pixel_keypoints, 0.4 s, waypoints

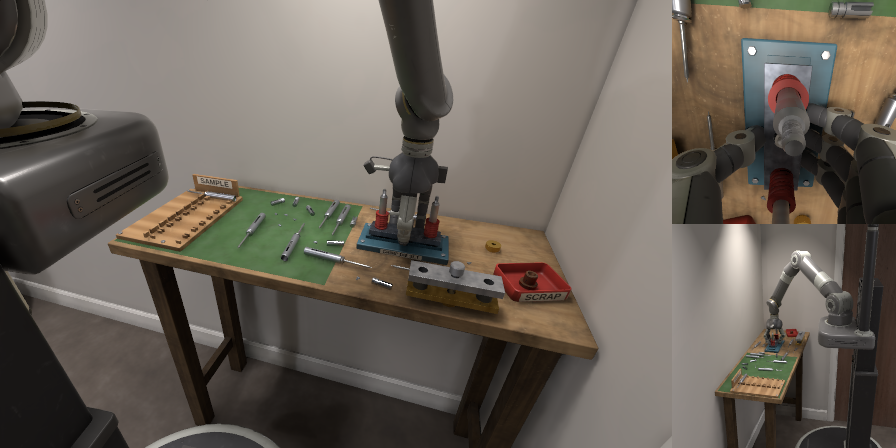R 156 10 755, -2 86 50, 27 -48 83, 38, tips 0 -31 175, 30 30 178, 0 30 178, -30 30 178. Base. Camera 1254, 2 -86 -51

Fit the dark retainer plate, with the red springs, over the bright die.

R574432501567513509568499493t500527490i500485496m500484496r500484496 B500500500
